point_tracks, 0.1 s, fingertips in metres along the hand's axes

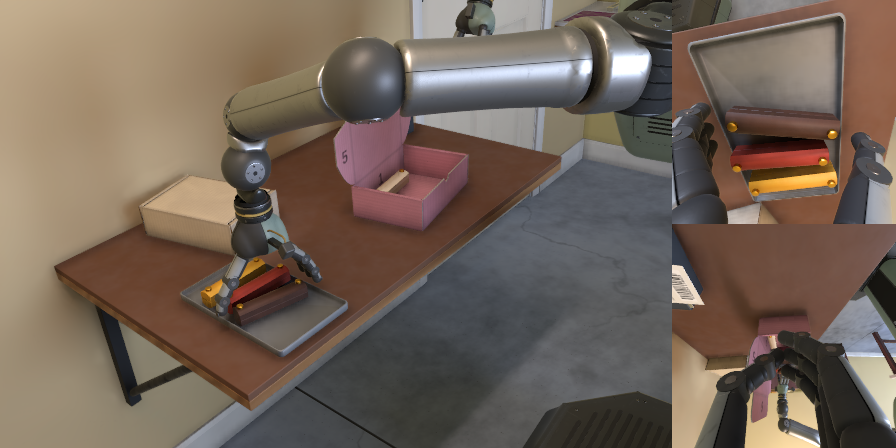R 304 -370 1577, -23 97 -1, 86 20 -48, 0, tips 0 -8 145, 23 2 146, 0 6 148, -23 2 146. L -116 114 1143, 9 87 48, -83 34 -45, 126, tips 0 87 138, 23 -85 140, 0 -85 140, -23 -85 139. Base. Camera 695, -8 -87 -49
0: (475.5, 16.2, 1.578)
1: (460.0, 65.4, 1.582)
2: (468.1, 66.1, 1.573)
3 thumb: (0.000, -0.008, 0.145)
4 index: (0.023, 0.002, 0.146)
5 middle: (0.000, 0.006, 0.148)
6 ring: (-0.023, 0.002, 0.146)
10: (256.3, 228.6, 1.085)
11: (228.3, 306.6, 1.110)
12: (303.1, 273.8, 1.176)
13 thumb: (0.000, 0.087, 0.138)
14 index: (0.023, -0.085, 0.140)
15 middle: (0.000, -0.085, 0.140)
16 ring: (-0.023, -0.085, 0.139)
base: (0.000, 0.000, 0.000)

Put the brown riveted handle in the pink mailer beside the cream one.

0: (475.8, 16.1, 1.578)
1: (460.3, 65.3, 1.582)
2: (468.4, 66.0, 1.572)
3 thumb: (0.000, -0.006, 0.144)
5 middle: (0.000, 0.002, 0.146)
10: (257.9, 232.7, 1.088)
11: (229.7, 310.2, 1.113)
12: (304.3, 277.4, 1.179)
15 middle: (0.000, -0.086, 0.140)
16 ring: (-0.023, -0.085, 0.140)
